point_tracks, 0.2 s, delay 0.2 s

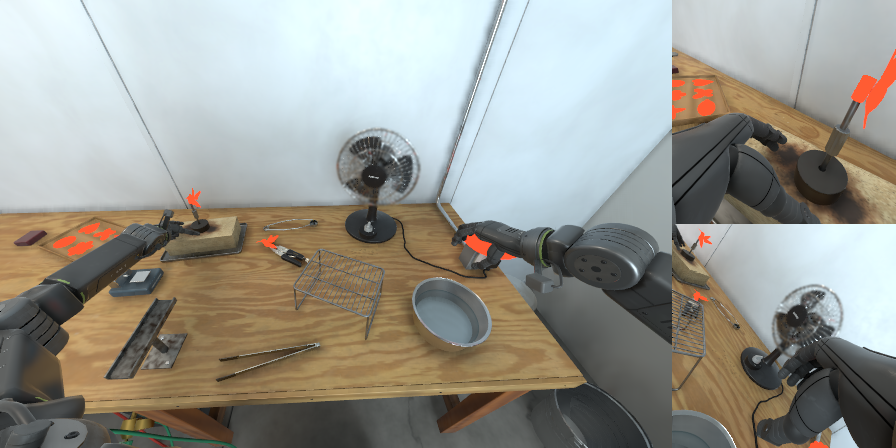R 279 62 479, -16 53 83, -43 -80 43, 46, tips 13 10 105, 18 68 105, 3 69 105, -11 69 102, -23 71 92. L -506 18 765, 37 11 92, 87 31 -38, 78, tips 13 6 105, 20 -85 106, 6 -84 105, -9 -34 55, -18 -33 50. Base. Head 13 39. Camera 1372, 0 -77 -63
0: (511.1, 221.6, 0.380)
1: (476.3, 265.3, 0.465)
2: (455.3, 239.0, 0.494)
3: (0.013, 0.010, 0.105)
4: (0.018, 0.068, 0.105)
5: (0.003, 0.069, 0.105)
6: (-0.011, 0.069, 0.102)
7: (-0.023, 0.071, 0.092)
10: (146.6, 224.8, 0.654)
11: (195.9, 233.0, 0.746)
12: (178.1, 223.9, 0.784)
13: (0.013, 0.006, 0.105)
14: (0.020, -0.085, 0.106)
15: (0.006, -0.084, 0.105)
16: (-0.009, -0.034, 0.055)
17: (-0.018, -0.033, 0.050)
base: (0.000, 0.000, 0.000)
head: (0.222, 0.682)

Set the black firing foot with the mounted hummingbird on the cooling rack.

0: (511.0, 221.6, 0.380)
1: (476.3, 265.3, 0.465)
2: (455.3, 239.0, 0.494)
3: (0.012, 0.009, 0.104)
5: (0.003, 0.069, 0.106)
6: (-0.010, 0.069, 0.102)
10: (160.8, 220.4, 0.683)
11: (206.5, 228.8, 0.776)
12: (188.9, 220.3, 0.813)
14: (0.020, -0.084, 0.106)
17: (-0.018, -0.033, 0.049)
head: (0.223, 0.682)
